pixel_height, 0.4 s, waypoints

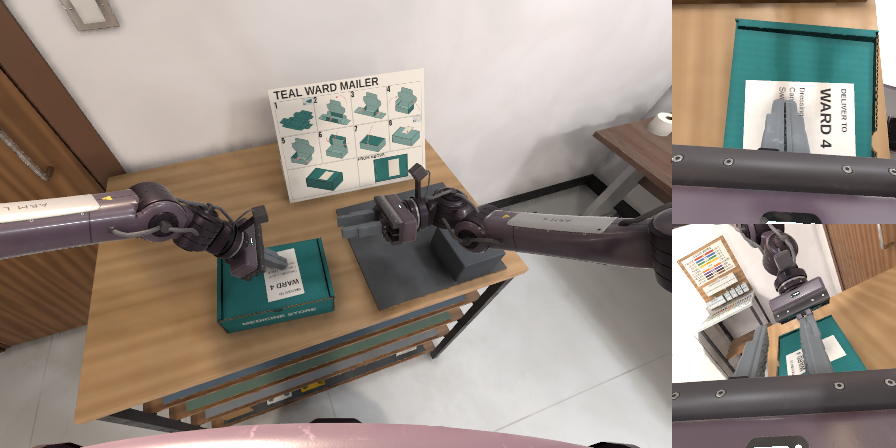R 18 482 359, -98 0 -22, -20 34 92, 30. L -121 599 346, 55 82 14, 22 2 -98, 0. Base. Head 0 53. Camera 690, 0 80 60, 100 0 0

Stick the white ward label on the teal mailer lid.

R345225207 L279260093500500500505 B500500500 E499499
